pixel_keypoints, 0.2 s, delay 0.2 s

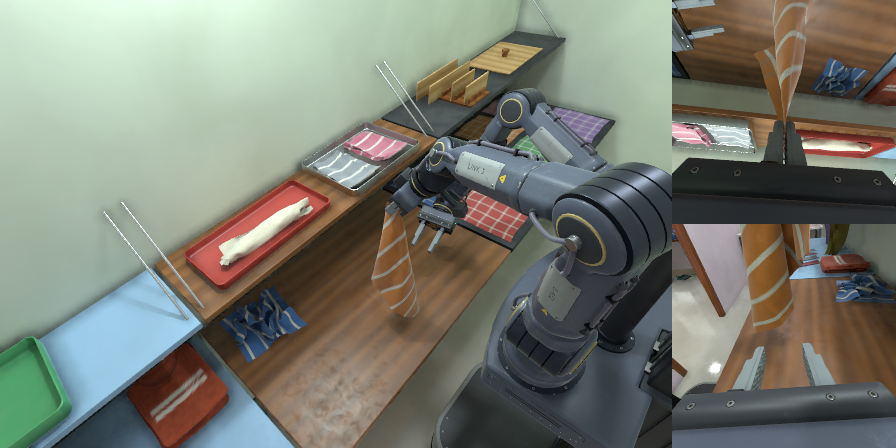R 267 66 1146, -52 83 -23, -79 -36 50, 44. L 129 -36 853, -36 35 86, -65 57 -51, 2. Base. Camera 1013, -10 -72 -69

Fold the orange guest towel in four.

R601485501594539499575527498 L577448488552478503557474496 B500500500
